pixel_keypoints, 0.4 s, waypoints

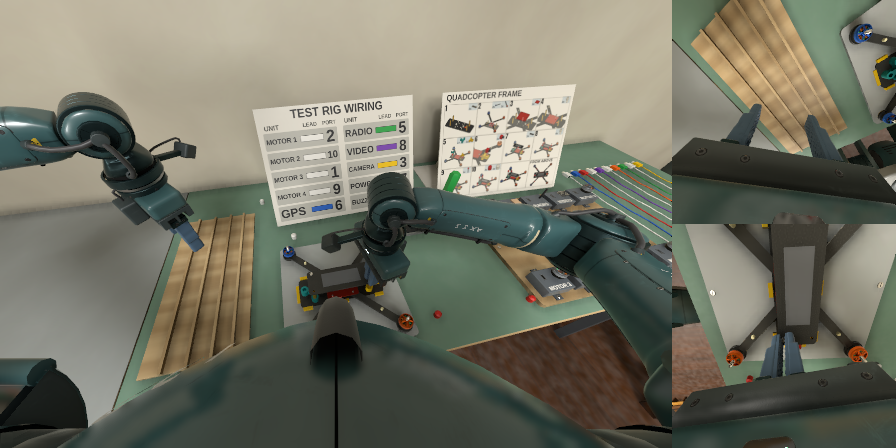R 73 108 460, 0 67 74, -39 -69 62, 5. L -286 21 424, 0 66 75, 81 44 -38, 62. Base. Head 0 48. Camera 478, 0 -67 -74

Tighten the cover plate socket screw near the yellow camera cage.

R542524497536583502533570495 L309440500 B500500500
